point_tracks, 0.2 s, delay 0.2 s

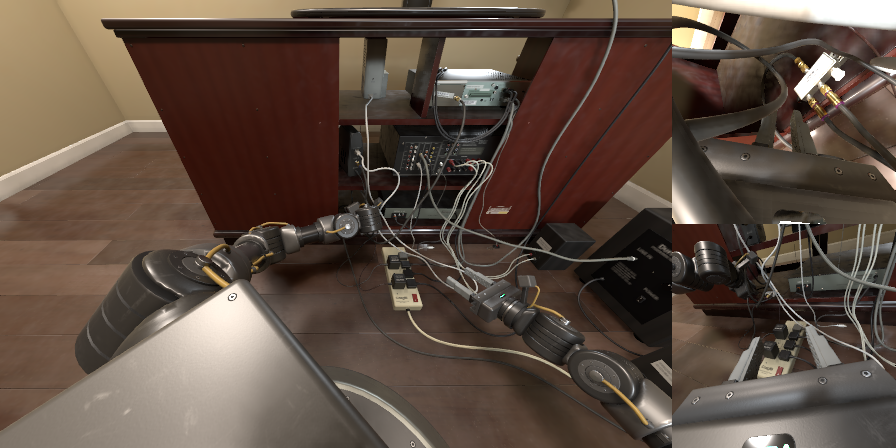R 344 147 619, -43 -39 81, 90 -29 33, 60. L 58 -23 884, -20 -4 98, 46 88 13, 20. Head 45 41. Camera 616, 0 -75 -66
0: (504.9, 306.3, 0.521)
1: (449.0, 281.5, 0.606)
2: (469.6, 270.8, 0.632)
10: (358.9, 217.8, 0.766)
11: (352.0, 221.7, 0.886)
12: (347.4, 212.7, 0.881)
head: (0.780, 0.722)

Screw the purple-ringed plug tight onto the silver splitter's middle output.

10: (359.3, 220.7, 0.754)
11: (352.2, 224.3, 0.874)
12: (347.5, 215.2, 0.869)
head: (0.782, 0.721)
